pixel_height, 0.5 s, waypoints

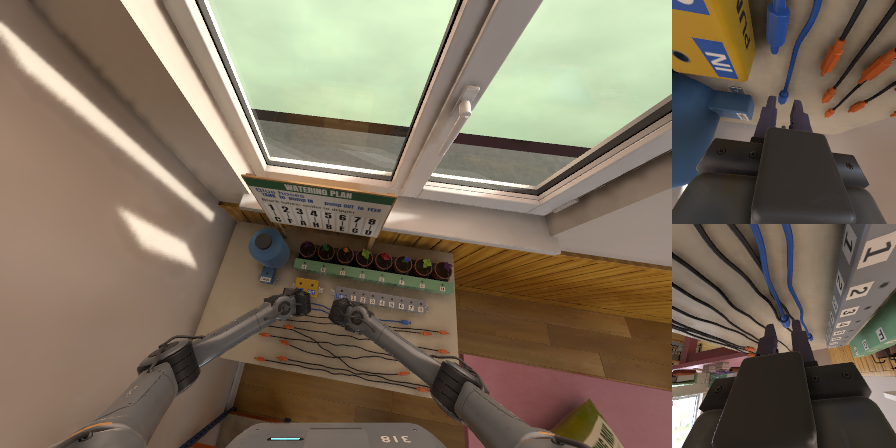R 125 968 -1, 52 84 -16, 29 0 96, 23. L -230 969 84, -53 84 11, -21 0 -98, 23. Base. Head 0 66. Camera 1019, 0 91 41, 100 0 0

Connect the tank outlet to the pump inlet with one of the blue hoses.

R373325024492498474501 L274299021506501527500 B500500500
